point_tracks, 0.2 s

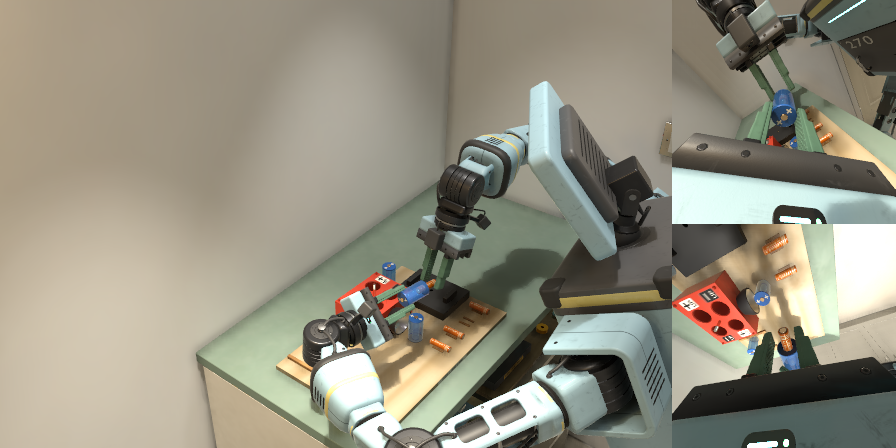R 200 114 1569, -23 91 35, 64 41 -65, 29. L 135 152 1530, 79 -35 51, 45 89 -9, 32. Base. Camera 2031, -3 -84 -54
0: (448.1, 225.2, 1.528)
1: (423.5, 272.7, 1.585)
2: (440.5, 283.4, 1.553)
10: (356.1, 323.3, 1.469)
11: (408.0, 310.0, 1.528)
12: (396.2, 286.9, 1.533)
base: (0.000, 0.000, 0.000)

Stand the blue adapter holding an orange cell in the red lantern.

0: (452.2, 222.7, 1.532)
1: (427.2, 270.1, 1.589)
2: (444.2, 280.8, 1.557)
10: (356.2, 323.2, 1.469)
11: (404.4, 302.8, 1.530)
12: (399.8, 293.8, 1.531)
